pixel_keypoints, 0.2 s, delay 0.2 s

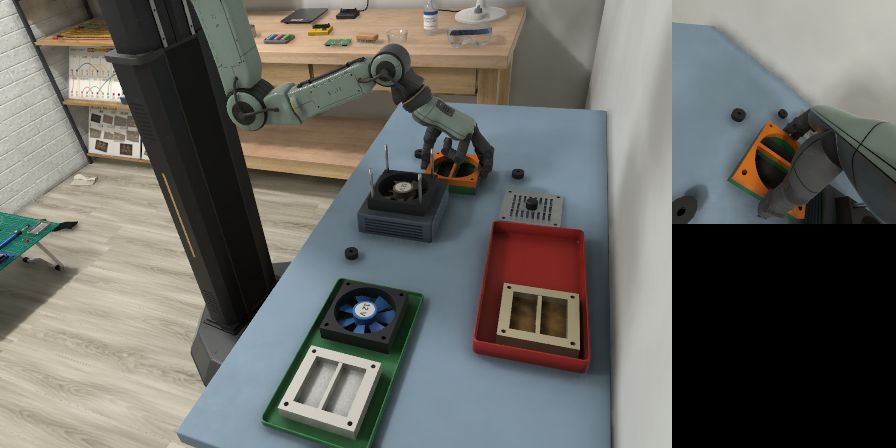R 259 -129 1107, 13 80 58, 92 13 -38, 112, tips 20 -7 148, 31 124 150, 9 122 150, -13 52 67. Camera 623, -12 -79 -60

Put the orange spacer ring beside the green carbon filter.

R616323489586396491649404488t500498500i500501500m500503500r500499500
